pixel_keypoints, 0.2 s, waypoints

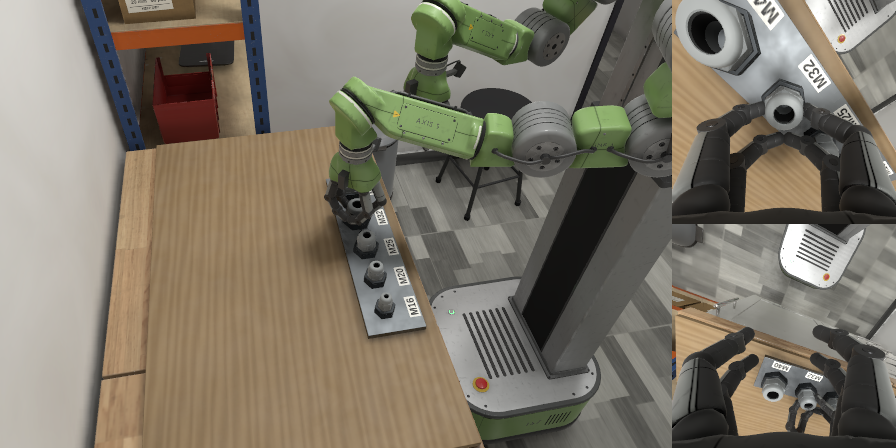R 179 -195 1158, -1 69 72, 56 60 -57, 65, tips 18 -40 147, 18 40 147, -18 40 147, -18 -40 147. L 34 -22 1090, -1 69 73, 85 39 -36, 35, tips 18 25 146, 18 -26 146, -18 -6 141, -18 7 141. Base. Camera 832, 1 -69 -72

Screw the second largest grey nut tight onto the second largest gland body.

R591287501571347499595376502t500500500i500500500m500501500 L514407511512487506511465514t500483494i500525492m500504498r500496498 B501500500
